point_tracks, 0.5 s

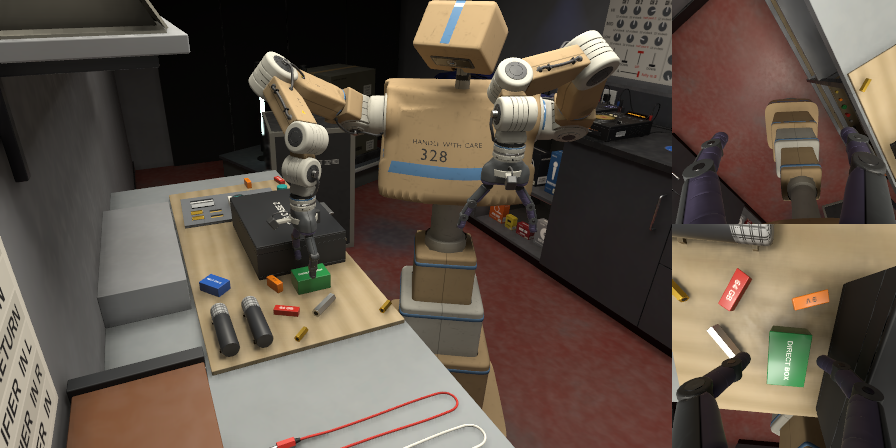R -75 95 1161, 1 91 43, -42 -38 82, 77, tips 0 -47 146, 0 46 147. L 343 1 1021, 1 89 45, -99 -6 13, 126, tips 0 75 146, 0 -74 147. Base. Camera 686, -1 -90 -45
0: (302.3, 217.0, 1.110)
1: (311.7, 271.5, 1.121)
2: (296.9, 253.5, 1.200)
3: (0.000, -0.047, 0.146)
4: (0.000, 0.046, 0.147)
10: (504.6, 170.0, 0.967)
11: (461.0, 221.4, 1.030)
12: (532.0, 225.2, 1.011)
13: (0.000, 0.075, 0.146)
14: (0.000, -0.074, 0.147)
base: (0.000, 0.000, 0.000)

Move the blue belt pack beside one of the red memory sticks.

0: (254.3, 218.1, 1.091)
1: (267.4, 273.0, 1.100)
2: (241.5, 259.9, 1.160)
4: (0.000, 0.047, 0.147)
10: (504.5, 170.2, 0.967)
11: (460.9, 221.6, 1.030)
12: (531.9, 225.4, 1.011)
